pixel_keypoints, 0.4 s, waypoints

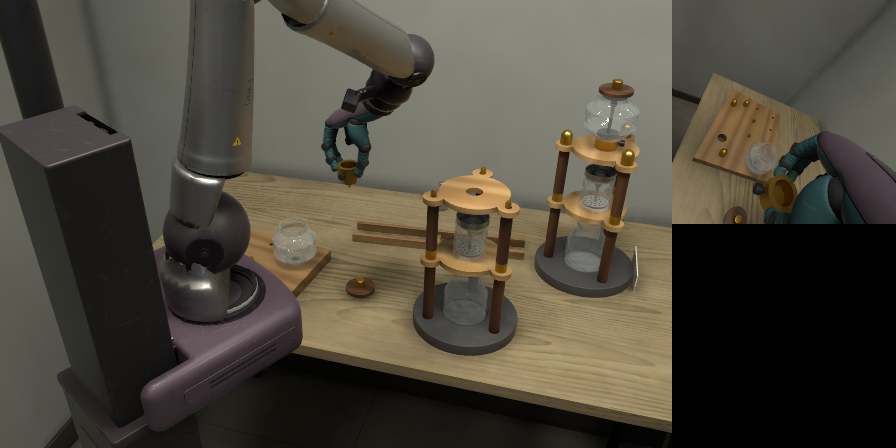R 21 -100 1182, 3 85 53, -74 -34 58, 31, tips 15 23 124, 24 69 125, 7 70 125, -10 42 56, -22 42 51. Base. Camera 848, -3 -85 -52

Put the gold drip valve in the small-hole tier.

R604267445610376452591368444t501516496i499492498m500491497r500500500l501499501
